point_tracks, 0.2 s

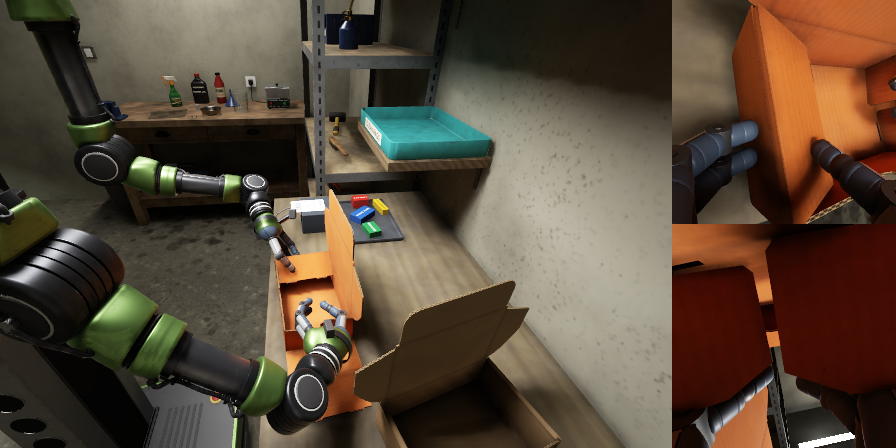R -42 184 680, -23 -36 90, -97 3 -24, 16, tips 0 -17 145, 12 16 147, -12 16 147. L -115 107 818, 53 84 10, -3 14 -99, 39, tips 0 29 145, 12 -27 146, -12 -28 146. Base. Camera 599, 1 -84 -55
0: (327.3, 344.9, 0.572)
1: (323.7, 305.4, 0.684)
2: (307.8, 307.0, 0.676)
3: (0.000, -0.017, 0.145)
4: (0.012, 0.016, 0.147)
5: (-0.012, 0.016, 0.147)
10: (267.0, 225.1, 0.806)
11: (289.9, 266.2, 0.789)
12: (293.5, 260.3, 0.848)
13: (0.000, 0.029, 0.145)
14: (0.012, -0.027, 0.146)
15: (-0.012, -0.028, 0.146)
base: (0.000, 0.000, 0.000)

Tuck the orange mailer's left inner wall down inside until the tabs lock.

0: (324.3, 349.1, 0.578)
1: (321.1, 307.8, 0.690)
2: (304.5, 309.4, 0.680)
3: (0.000, -0.019, 0.146)
5: (-0.012, 0.017, 0.146)
10: (264.2, 233.4, 0.784)
11: (291.5, 271.4, 0.803)
12: (292.2, 264.2, 0.842)
13: (0.000, 0.025, 0.145)
14: (0.012, -0.024, 0.146)
15: (-0.012, -0.024, 0.146)
